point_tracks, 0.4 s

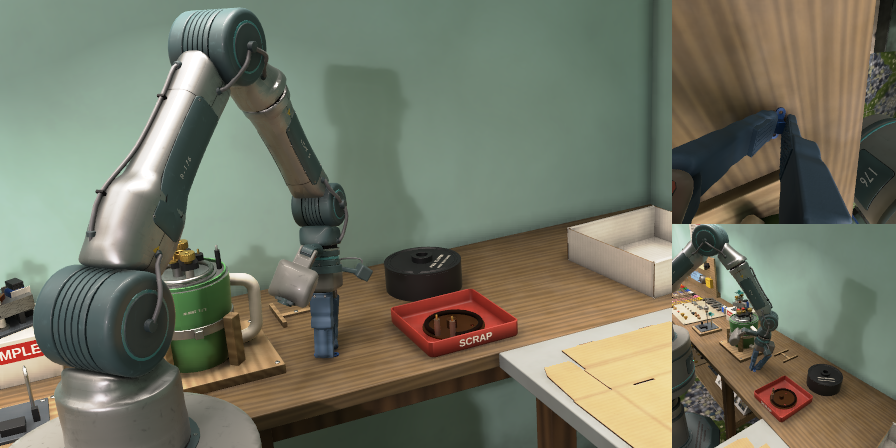R -19 215 1503, 4 100 3, -22 4 -97, 10. Camera 681, -10 -95 -31
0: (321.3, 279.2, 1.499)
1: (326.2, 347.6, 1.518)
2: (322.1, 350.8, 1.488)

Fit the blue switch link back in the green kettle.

0: (319.0, 261.9, 1.490)
1: (323.9, 331.1, 1.508)
2: (320.4, 333.7, 1.481)
